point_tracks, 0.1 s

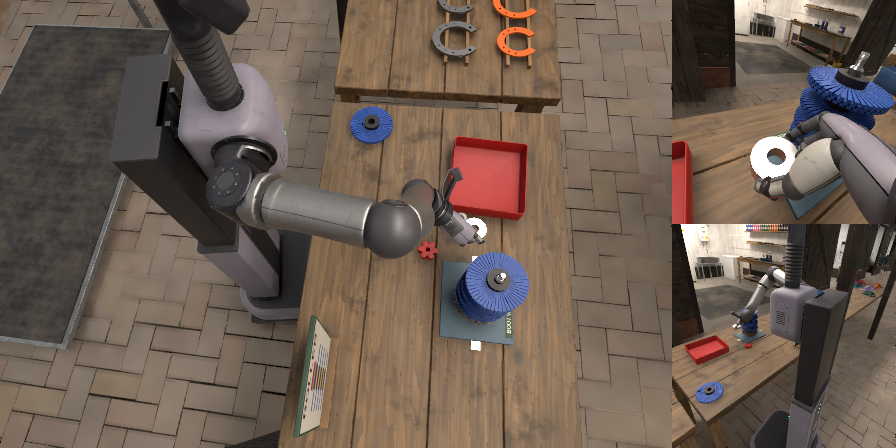R 331 14 1043, 57 4 82, 48 80 -37, 31, tips 12 8 104, 12 67 105, 5 37 53, -8 36 47. Base. Camera 1141, -8 -37 -92
0: (456.1, 227.2, 0.944)
1: (466.9, 220.3, 1.052)
2: (479.6, 237.5, 1.033)
3: (0.012, 0.008, 0.104)
4: (0.012, 0.067, 0.105)
5: (0.005, 0.037, 0.053)
6: (-0.008, 0.036, 0.047)
base: (0.000, 0.000, 0.000)

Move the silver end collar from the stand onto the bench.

0: (449.8, 232.8, 1.012)
1: (461.4, 227.1, 1.118)
2: (470.2, 238.2, 1.105)
3: (0.012, 0.024, 0.103)
4: (0.014, 0.050, 0.102)
5: (0.005, 0.037, 0.054)
6: (-0.008, 0.035, 0.047)
